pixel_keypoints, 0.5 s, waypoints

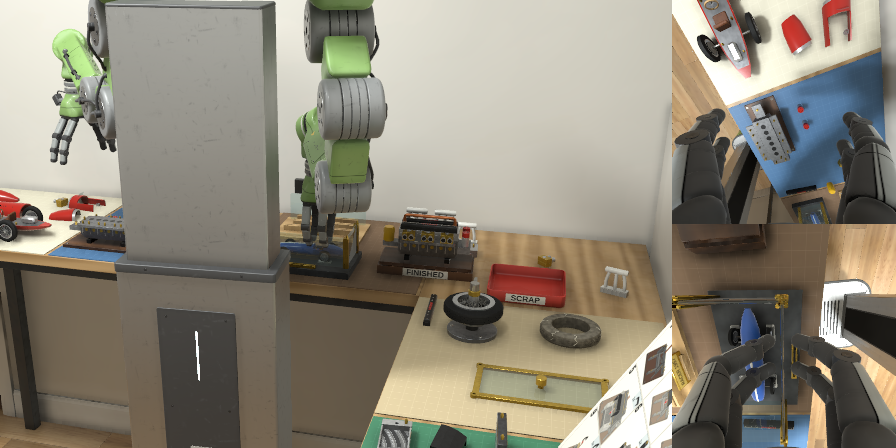R -37 32 1853, 0 94 34, -23 33 -92, 18, tips 18 -17 147, 18 16 147, -18 16 147, -18 -18 146. L -622 -178 2058, 0 94 34, 59 -27 76, 126, tips 18 74 147, 18 -74 147, -18 -74 147, -18 74 147. Base. Camera 733, 0 -94 -34

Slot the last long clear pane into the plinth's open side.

R482429497484502499480511495t500499500i500501500m500501500r500500501 L244320500
